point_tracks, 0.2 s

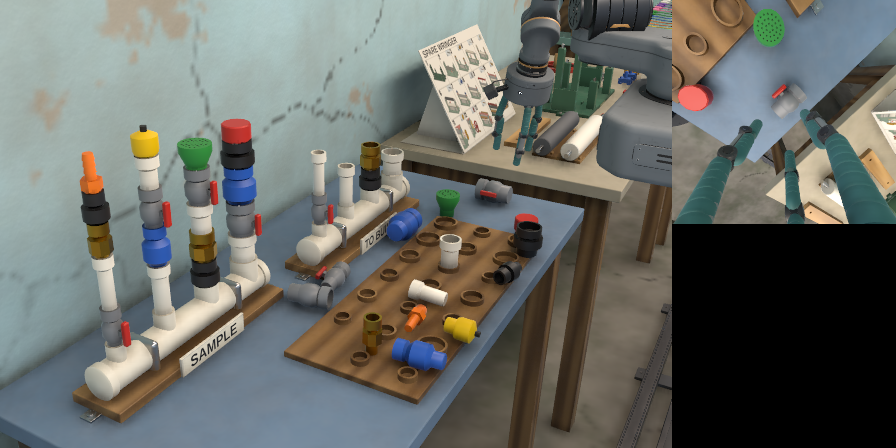R 408 -170 1754, -4 79 62, -85 -35 39, 68. Base. Camera 1504, 0 -90 -43
0: (523.1, 102.3, 1.680)
1: (531.6, 154.6, 1.737)
2: (495.2, 142.7, 1.772)
base: (0.000, 0.000, 0.000)

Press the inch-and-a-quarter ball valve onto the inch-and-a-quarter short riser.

0: (515.0, 102.4, 1.689)
1: (525.6, 154.1, 1.744)
2: (489.1, 143.5, 1.780)
